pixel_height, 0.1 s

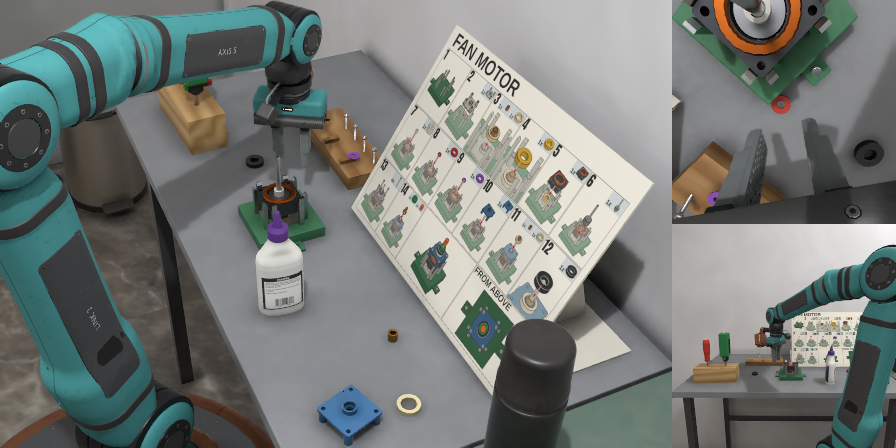R -70 816 1197, 0 100 0, -99 0 14, 30. Camera 889, 0 62 78, 100 0 0

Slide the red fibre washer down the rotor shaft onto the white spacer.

R292162063500477500500
